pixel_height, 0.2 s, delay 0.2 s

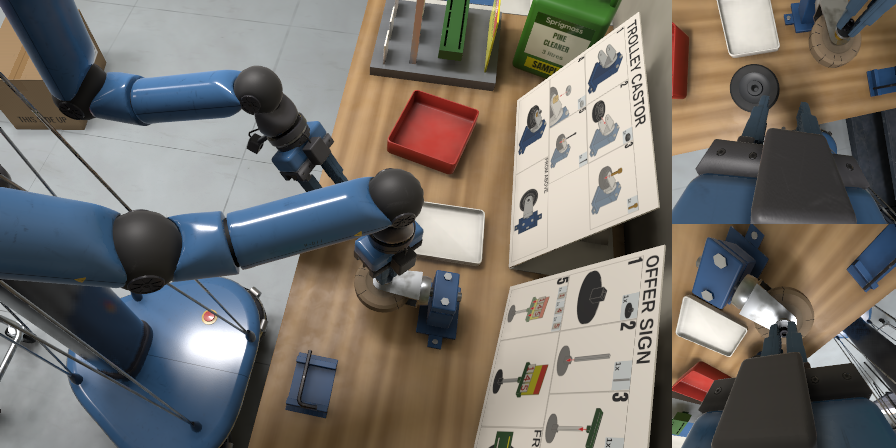R 59 836 389, -1 100 0, -81 -1 -59, 12. L -27 826 541, 49 82 -30, -53 0 -85, 42. Base. Camera 962, -2 87 50, 100 3 0

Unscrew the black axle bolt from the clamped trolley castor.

R384271126501390500488 L331190137 B500500500
